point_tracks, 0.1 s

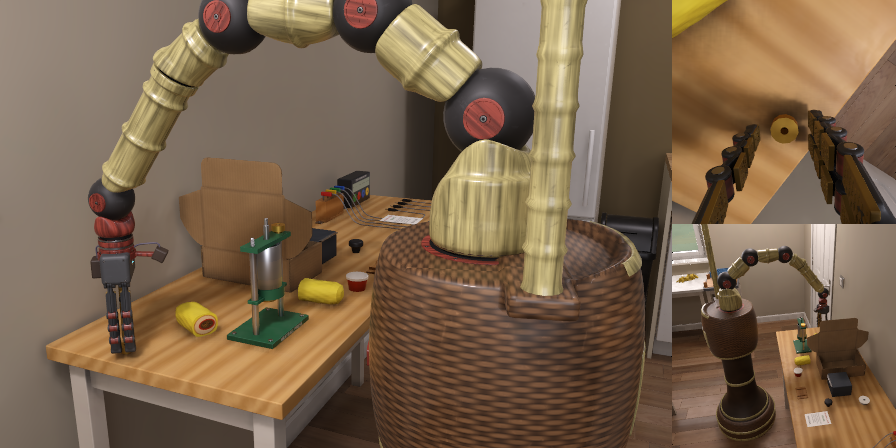R -415 219 1242, 0 96 27, 20 27 -94, 51. Base. Camera 1432, -1 -96 -26
0: (118.5, 277.0, 1.209)
1: (126.0, 326.8, 1.275)
2: (121.7, 342.3, 1.209)
base: (0.000, 0.000, 0.000)

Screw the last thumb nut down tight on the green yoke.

0: (119.1, 280.9, 1.212)
1: (125.7, 333.3, 1.265)
2: (123.1, 342.8, 1.225)
